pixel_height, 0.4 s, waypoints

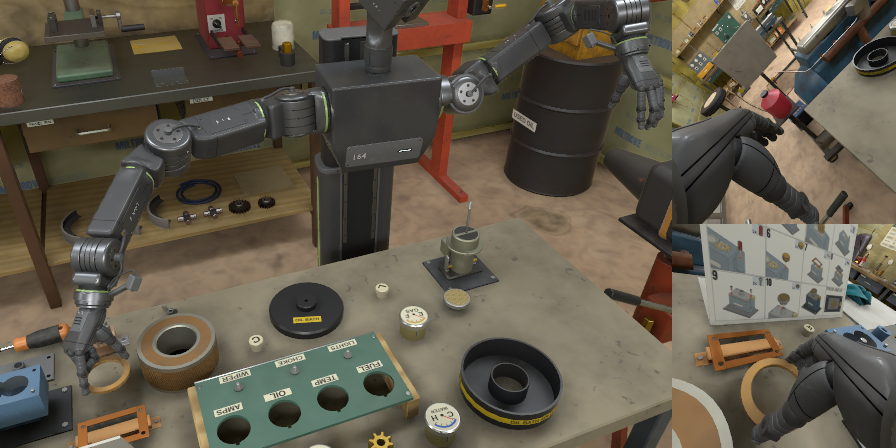R -403 795 686, 29 94 -17, -48 -1 -88, 54, tips 12 -6 104, 13 84 105, 5 37 56, -8 33 51, -18 33 46. L 597 502 1108, 0 100 0, -27 0 96, 81, tips 13 10 103, 18 -89 104, 3 -90 105, -11 -90 102, -24 -88 86. Base. Camera 850, 0 57 82, 100 0 0

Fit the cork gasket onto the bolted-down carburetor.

R109345109500495500485t500506501i500494501m500500500r500500501l500500500 L626114348500500500500 B500500500
